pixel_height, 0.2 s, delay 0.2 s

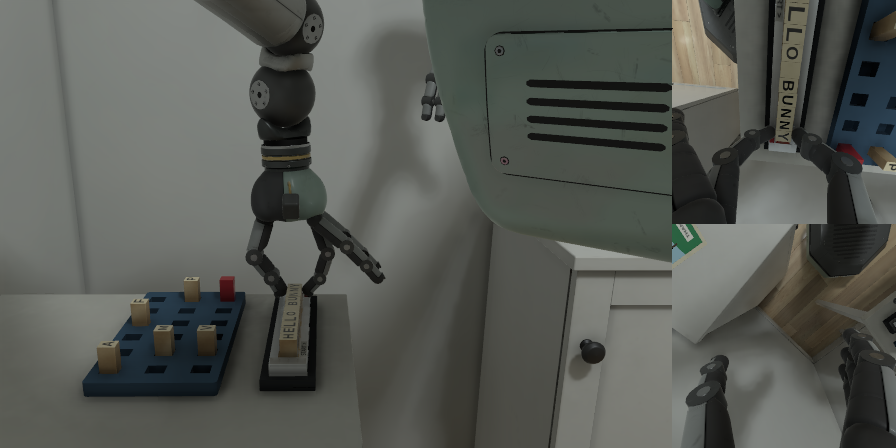R 203 80 961, 0 100 0, -62 0 -78, 126, tips 0 -75 145, 23 74 147, 0 74 147, -23 74 147. L -50 276 695, 5 100 -4, -100 5 -3, 18, tips 0 18 145, 23 -103 128, 0 -17 148, -23 -103 129. Base. Camera 325, 0 27 96, 100 -1 0

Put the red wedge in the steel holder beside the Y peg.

R462107246 L291271064501500500509t500505500i500501501m500496499r500500500 B500500500
